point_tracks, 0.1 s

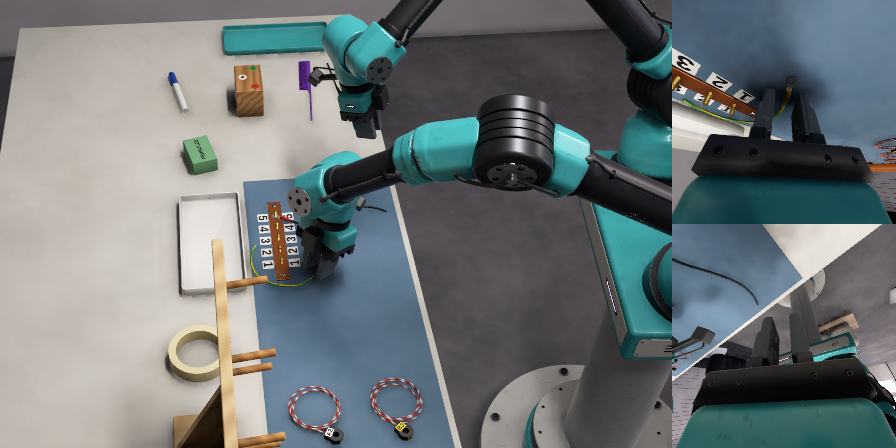R 61 -182 1849, 19 72 67, 38 -68 63, 17. L -31 75 1759, -20 79 57, 72 52 -46, 24. Camera 2131, 4 -70 -71
0: (356.2, 74.5, 1.769)
1: (363.9, 132.8, 1.838)
2: (371.0, 120.6, 1.861)
10: (331.0, 211.1, 1.690)
11: (326.3, 271.4, 1.748)
12: (308.7, 258.1, 1.769)

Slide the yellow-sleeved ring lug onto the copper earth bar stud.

0: (356.3, 74.5, 1.769)
1: (364.0, 132.8, 1.838)
2: (371.0, 120.6, 1.861)
10: (330.9, 213.0, 1.694)
11: (326.2, 273.1, 1.752)
12: (308.7, 259.8, 1.773)
